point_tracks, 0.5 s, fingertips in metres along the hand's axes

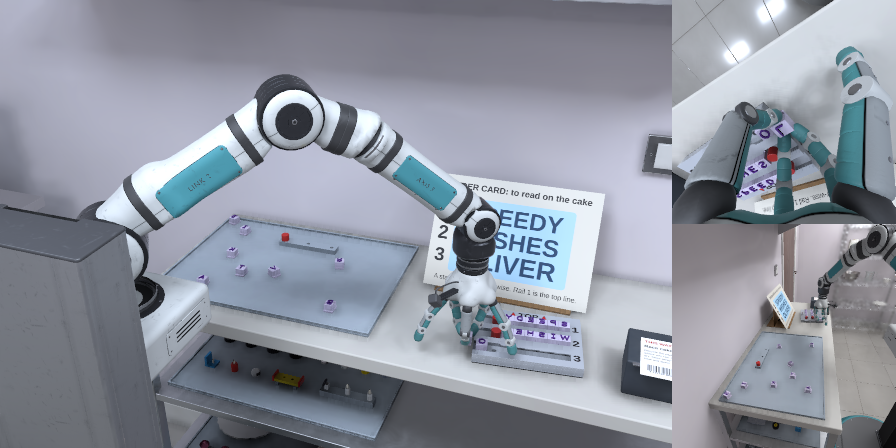R 256 216 1376, 1 89 45, 25 -44 86, 18, tips 0 -17 146, 89 -29 145, 9 14 146, -10 14 146, -89 -29 145. Base. Camera 860, -2 -89 -45
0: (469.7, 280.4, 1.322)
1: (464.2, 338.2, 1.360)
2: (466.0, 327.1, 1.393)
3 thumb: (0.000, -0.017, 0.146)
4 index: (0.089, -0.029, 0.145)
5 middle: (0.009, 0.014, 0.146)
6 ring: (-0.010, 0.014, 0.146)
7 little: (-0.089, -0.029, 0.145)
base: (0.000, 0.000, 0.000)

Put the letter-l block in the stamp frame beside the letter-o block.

0: (469.0, 281.6, 1.324)
1: (464.4, 337.2, 1.368)
2: (465.5, 330.4, 1.388)
3 thumb: (0.000, -0.005, 0.139)
5 middle: (0.005, 0.004, 0.141)
6 ring: (-0.005, 0.004, 0.140)
base: (0.000, 0.000, -0.001)
